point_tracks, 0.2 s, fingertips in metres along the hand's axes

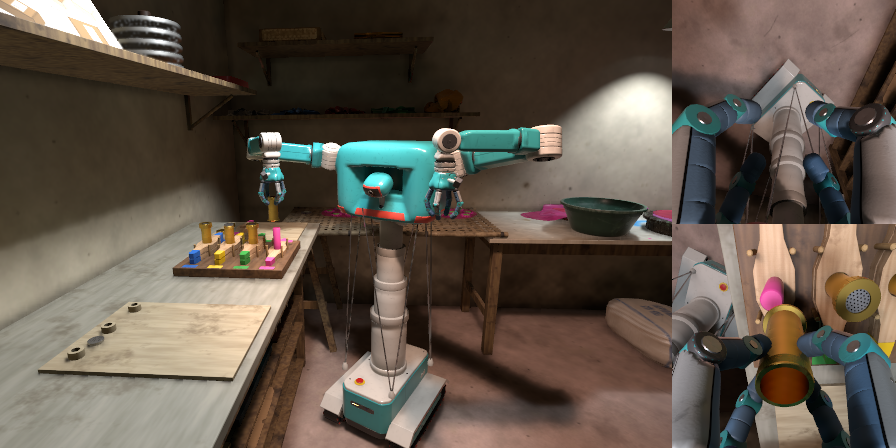R -231 -82 1411, 1 97 25, -61 -19 77, 28, tips 0 -21 122, 21 0 122, 0 20 121, -20 0 122. L 317 -30 1144, 2 97 26, -59 22 -77, 45, tips 0 29 124, 30 0 123, 0 -29 123, -30 0 123. Base. Camera 499, -1 -97 -25
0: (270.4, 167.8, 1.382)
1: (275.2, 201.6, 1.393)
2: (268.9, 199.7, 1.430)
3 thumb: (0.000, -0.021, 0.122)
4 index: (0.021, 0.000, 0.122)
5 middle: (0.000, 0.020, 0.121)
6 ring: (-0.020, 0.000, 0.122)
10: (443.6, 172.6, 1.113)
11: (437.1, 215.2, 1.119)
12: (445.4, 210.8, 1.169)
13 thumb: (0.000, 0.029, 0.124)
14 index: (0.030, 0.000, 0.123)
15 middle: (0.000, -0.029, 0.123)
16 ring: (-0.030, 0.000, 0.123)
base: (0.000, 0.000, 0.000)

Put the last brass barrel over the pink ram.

0: (272.4, 167.0, 1.363)
1: (276.4, 201.0, 1.380)
2: (271.6, 199.7, 1.405)
3 thumb: (0.000, -0.004, 0.113)
4 index: (-0.005, 0.000, 0.106)
5 middle: (0.000, -0.006, 0.106)
6 ring: (0.006, 0.000, 0.106)
10: (443.6, 172.5, 1.113)
11: (437.2, 215.0, 1.119)
12: (445.4, 210.7, 1.170)
base: (0.000, 0.000, -0.001)
